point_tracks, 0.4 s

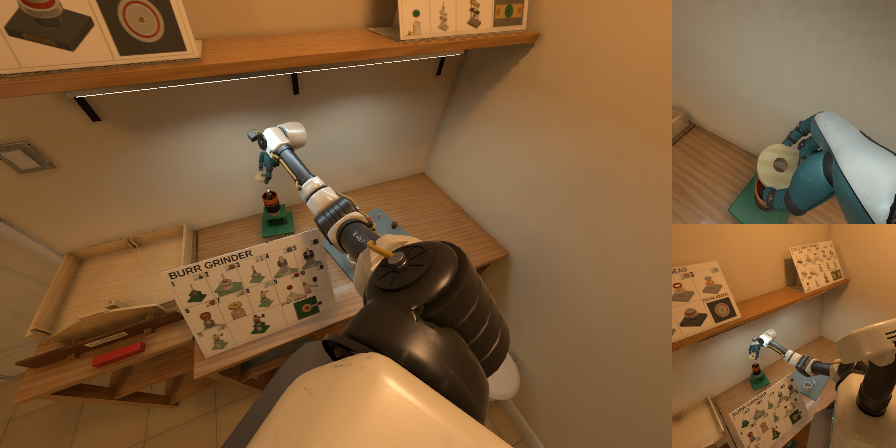R -261 -178 810, -37 75 55, -46 -67 59, 36, tips 15 12 124, 15 82 126, 6 45 63, -11 43 56, -22 42 51. Base. Head -55 49. Camera 772, 0 -66 -75
0: (270.0, 142.5, 0.744)
1: (265.0, 178.1, 0.793)
2: (260.9, 169.8, 0.827)
3: (0.015, 0.012, 0.124)
4: (0.015, 0.082, 0.126)
5: (0.006, 0.045, 0.063)
6: (-0.011, 0.043, 0.056)
7: (-0.022, 0.042, 0.051)
base: (0.000, 0.000, 0.000)
head: (-0.955, 0.847)

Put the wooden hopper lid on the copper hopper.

0: (271.9, 152.8, 0.773)
1: (266.5, 185.3, 0.828)
2: (263.5, 179.1, 0.852)
3: (0.016, 0.024, 0.123)
4: (0.016, 0.071, 0.125)
7: (-0.021, 0.041, 0.051)
